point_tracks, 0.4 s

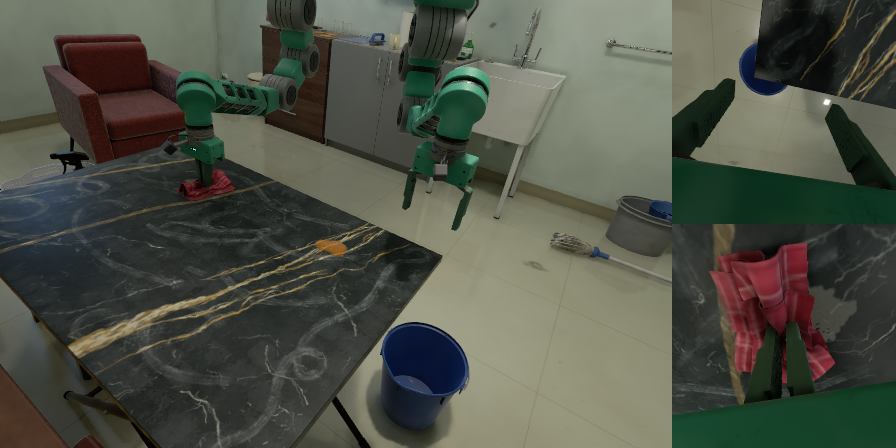R -345 -99 981, -10 83 55, -84 -37 40, 7. L 203 -24 787, -9 83 55, -80 -39 46, 104. Base. Camera 1244, 9 -83 -55
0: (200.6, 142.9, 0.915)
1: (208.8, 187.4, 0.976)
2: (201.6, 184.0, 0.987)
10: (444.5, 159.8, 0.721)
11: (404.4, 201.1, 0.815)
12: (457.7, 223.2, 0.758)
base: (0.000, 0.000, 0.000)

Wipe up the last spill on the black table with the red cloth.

0: (181.0, 145.0, 0.902)
1: (190.4, 189.8, 0.963)
2: (184.1, 186.8, 0.973)
10: (444.8, 159.8, 0.720)
11: (404.6, 201.1, 0.814)
12: (458.0, 223.3, 0.758)
